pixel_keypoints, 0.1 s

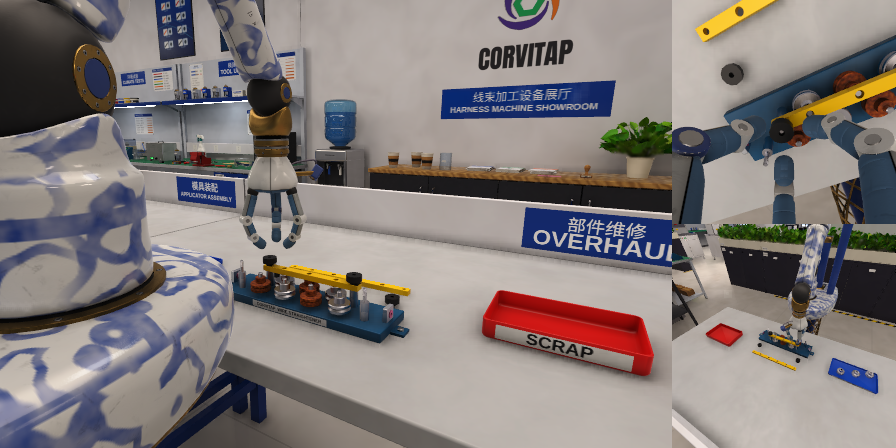R -111 27 724, 0 97 23, 7 23 -97, 36, tips 0 -26 146, 23 13 147, -22 13 146. Base. Camera 1111, 0 -98 -22

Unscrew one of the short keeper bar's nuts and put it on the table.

R431427497441520498425532494t500500500i500500500m500500500 B500500500
